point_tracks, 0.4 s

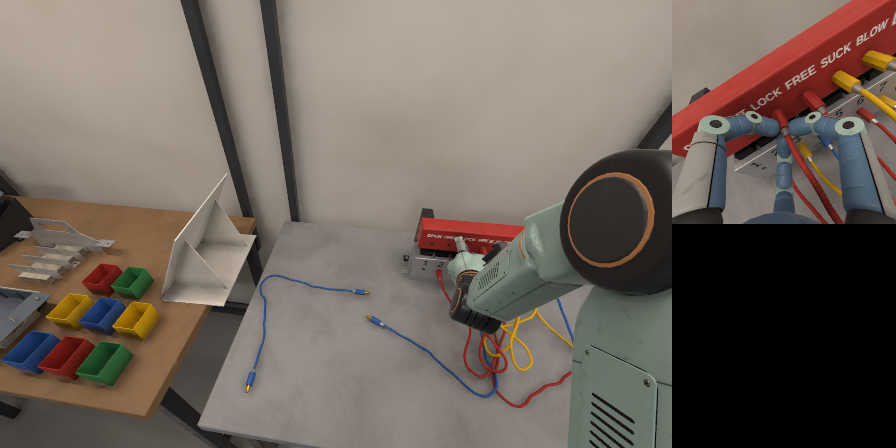R 347 78 727, 35 -31 88, 43 89 14, 10, tips 0 -14 131, 11 8 133, -10 6 133. Base. Camera 1566, 0 -75 -66
0: (469.1, 273.7, 0.621)
1: (463.4, 247.3, 0.725)
2: (467.6, 257.3, 0.729)
3: (0.000, -0.014, 0.131)
4: (0.011, 0.008, 0.133)
5: (-0.010, 0.006, 0.133)
base: (0.000, 0.000, 0.000)

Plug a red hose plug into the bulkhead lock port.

0: (469.6, 275.5, 0.617)
1: (464.5, 250.6, 0.722)
2: (467.3, 257.2, 0.724)
3: (0.000, -0.010, 0.128)
4: (0.004, 0.003, 0.129)
5: (-0.002, 0.002, 0.129)
